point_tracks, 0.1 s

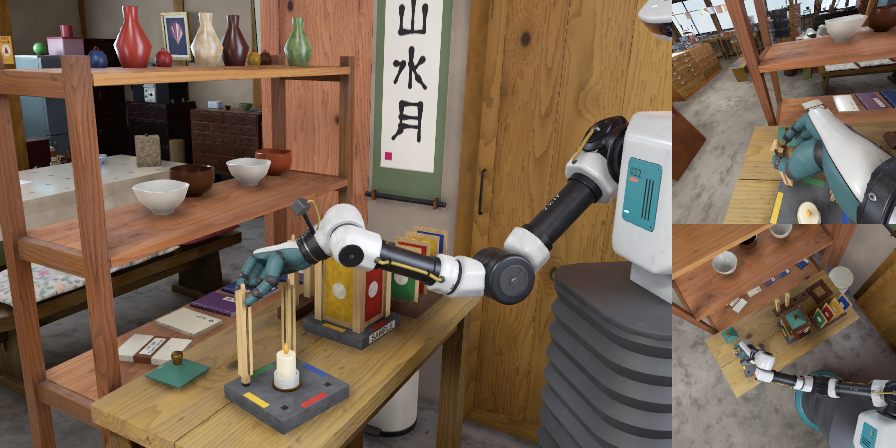R -166 134 1101, -51 81 -27, -71 -22 67, 6, tips 16 32 124, 17 61 125, 7 45 63, -10 43 56, -22 42 51. Base. Camera 640, 1 -96 -27
0: (279.7, 242.2, 1.134)
1: (248.7, 298.1, 1.093)
2: (240.2, 293.9, 1.110)
3: (0.016, 0.032, 0.124)
4: (0.017, 0.061, 0.125)
5: (0.007, 0.045, 0.063)
6: (-0.010, 0.043, 0.056)
7: (-0.022, 0.042, 0.051)
base: (0.000, 0.000, 0.000)

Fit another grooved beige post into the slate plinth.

0: (279.7, 242.1, 1.133)
1: (247.8, 297.6, 1.094)
2: (241.1, 294.3, 1.108)
3: (0.018, 0.049, 0.119)
4: (0.019, 0.045, 0.119)
5: (0.007, 0.044, 0.064)
7: (-0.021, 0.041, 0.051)
